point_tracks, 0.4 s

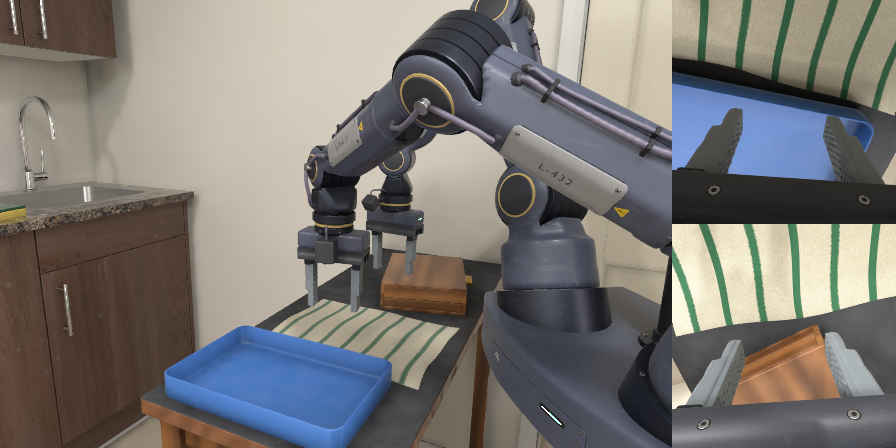R 120 87 995, -1 98 20, -81 -13 57, 64. L -4 128 792, -1 98 21, 94 8 -33, 64. Base. Camera 411, 1 -98 -21
0: (394.1, 208.4, 0.971)
1: (410.0, 268.2, 0.971)
2: (374.8, 261.2, 1.019)
10: (333.0, 229.8, 0.766)
11: (356.8, 303.0, 0.778)
12: (309.4, 296.4, 0.806)
base: (0.000, 0.000, 0.000)

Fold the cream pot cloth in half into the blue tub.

0: (383.3, 216.4, 0.961)
1: (400.9, 276.0, 0.967)
2: (363.6, 269.9, 1.006)
10: (336.8, 236.9, 0.794)
11: (358.5, 308.8, 0.800)
12: (315.5, 299.7, 0.839)
